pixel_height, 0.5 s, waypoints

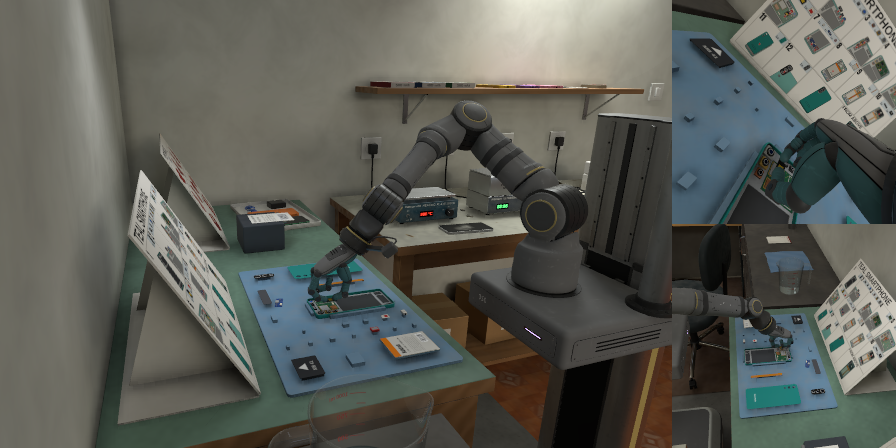R -9 425 853, -1 100 -1, -97 -1 -25, 4, tips 15 26 90, 15 48 92, 5 36 57. Base. Camera 452, 0 30 95, 100 -1 0

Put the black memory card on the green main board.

R327299013500501498497t500503499i500497499m500500501 B500500500
